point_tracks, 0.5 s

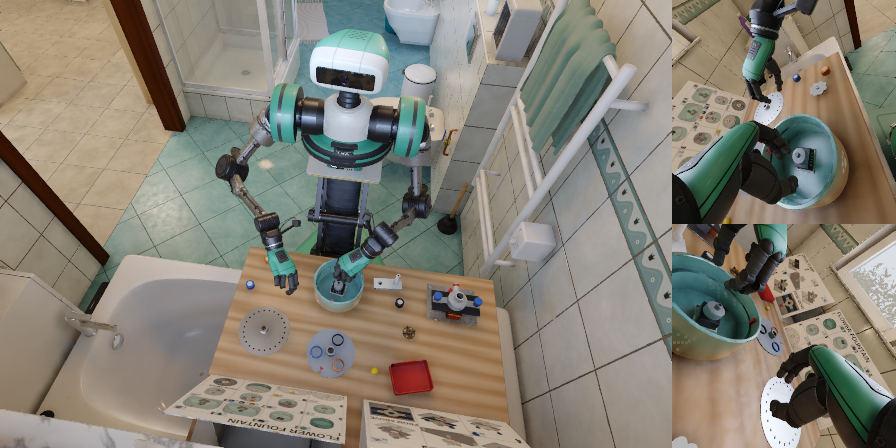R -164 202 1232, -12 82 56, 61 51 -61, 32, tips 15 23 125, 24 71 126, 6 71 126, -10 41 66, -21 40 59. L 41 167 1253, -1 63 78, 95 -24 21, 32, tips 15 -23 124, 24 -70 125, 6 -70 125, -10 -40 66, -21 -39 59. Base. Camera 1220, 3 -59 -81
0: (286.8, 256.4, 1.165)
1: (281.0, 279.6, 1.248)
2: (289.4, 289.3, 1.217)
3: (0.015, 0.023, 0.125)
4: (0.024, 0.071, 0.126)
5: (0.006, 0.071, 0.126)
6: (-0.010, 0.041, 0.066)
7: (-0.021, 0.040, 0.059)
10: (348.9, 252.6, 1.160)
11: (354.5, 270.8, 1.259)
12: (340.0, 274.9, 1.248)
13: (0.015, -0.023, 0.124)
14: (0.024, -0.070, 0.125)
15: (0.006, -0.070, 0.125)
16: (-0.010, -0.040, 0.066)
17: (-0.021, -0.039, 0.059)
base: (0.000, 0.000, 0.000)

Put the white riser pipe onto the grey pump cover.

0: (286.9, 256.3, 1.165)
1: (281.1, 279.5, 1.249)
2: (289.5, 289.1, 1.217)
4: (0.024, 0.070, 0.126)
7: (-0.022, 0.040, 0.059)
10: (381.7, 239.0, 1.180)
11: (387.1, 262.1, 1.267)
12: (372.8, 266.2, 1.256)
